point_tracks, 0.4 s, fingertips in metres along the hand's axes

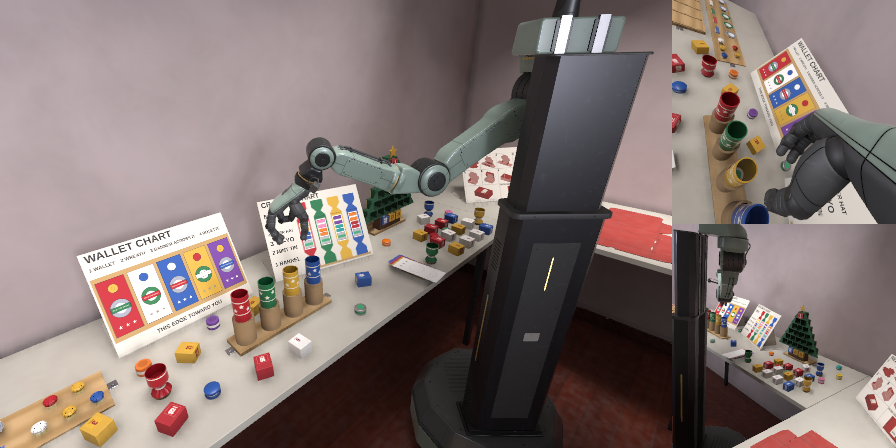R -132 36 1035, 14 88 45, -99 9 14, 50, tips 20 21 149, 31 91 150, 8 90 150, -14 48 79. Base. Camera 727, -2 -91 -42
0: (281.8, 197.9, 0.981)
1: (301.9, 234.1, 1.030)
2: (278.8, 236.1, 1.040)
3 thumb: (0.020, 0.021, 0.149)
4 index: (0.031, 0.091, 0.150)
5 middle: (0.008, 0.090, 0.150)
6 ring: (-0.014, 0.048, 0.079)
base: (0.000, 0.000, 0.000)

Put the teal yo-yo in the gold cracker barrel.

0: (297.6, 177.2, 1.038)
1: (313.9, 213.3, 1.088)
2: (291.3, 215.0, 1.090)
5 middle: (0.008, 0.091, 0.150)
